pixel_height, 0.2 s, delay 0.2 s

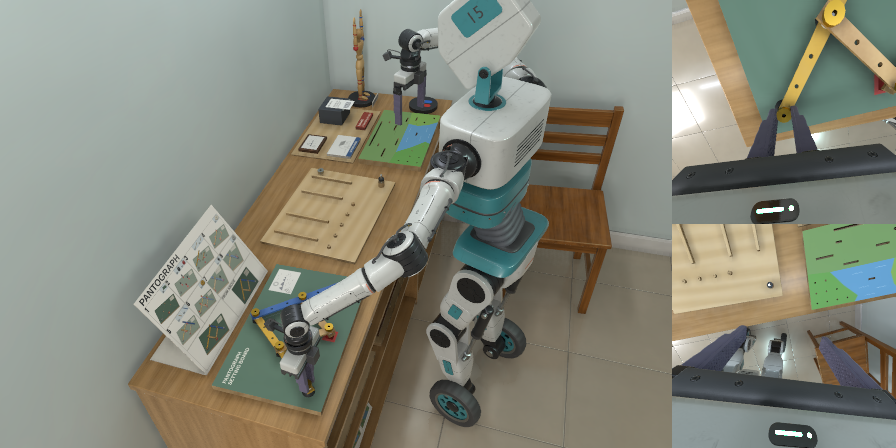R 179 1012 1722, 0 100 0, 63 0 78, 128. L -177 1283 835, 0 100 0, 41 0 91, 23. Base. Camera 1344, -5 66 75, 100 8 0

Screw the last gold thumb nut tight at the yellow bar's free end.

R409111331 L306382061500610500494 B500500500
